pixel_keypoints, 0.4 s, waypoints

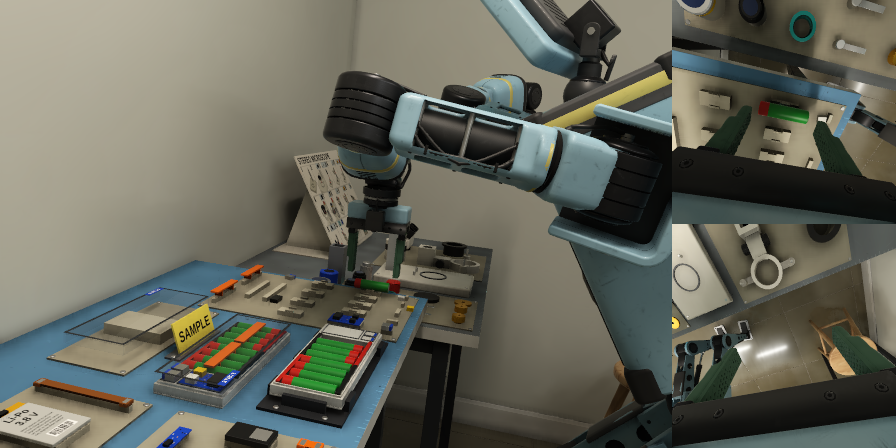R 461 -125 1650, -9 98 18, 40 -13 91, 110. L 71 82 1181, -9 98 18, 96 13 -25, 75. Base. Camera 341, 9 -98 -18

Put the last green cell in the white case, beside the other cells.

L542484503560583503511572503 B500500500
